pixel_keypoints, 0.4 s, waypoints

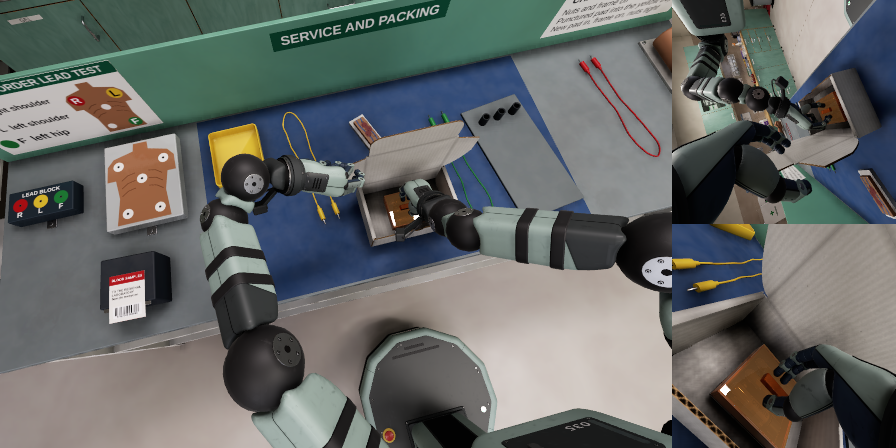R 176 -47 782, 4 29 96, -24 -93 29, 25, tips 12 21 104, 20 58 105, 5 58 105, -8 34 52. L 10 -102 618, 34 -47 81, -90 -41 15, 48, tips 13 -9 105, 20 -69 106, 5 -70 105, -8 -34 56. Base. Camera 779, -2 -30 -95

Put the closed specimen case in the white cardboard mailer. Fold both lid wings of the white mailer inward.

R581439494575483493568454496t500500500i500500500r500500503 L480456500487408500521430499t500501500i500500500m500500500r500499500 B500500500
